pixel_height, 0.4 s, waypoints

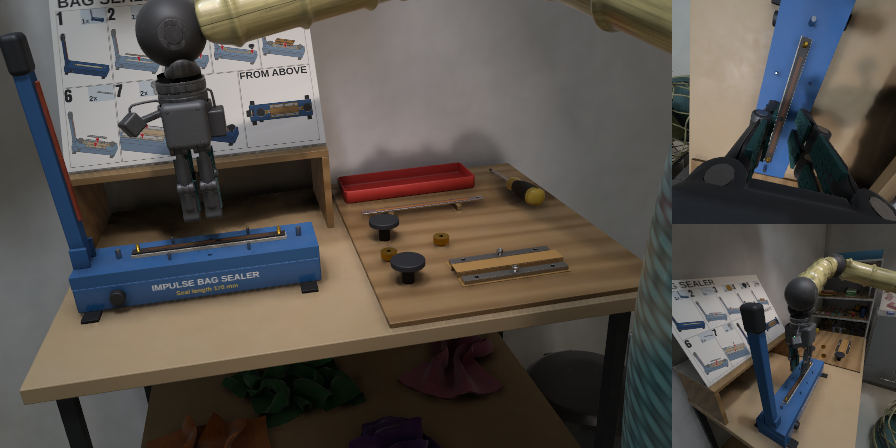R -210 307 817, 1 100 1, -15 -1 99, 24. Base. Camera 435, -3 40 92, 100 7 0

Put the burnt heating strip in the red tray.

R207235076 B500500500
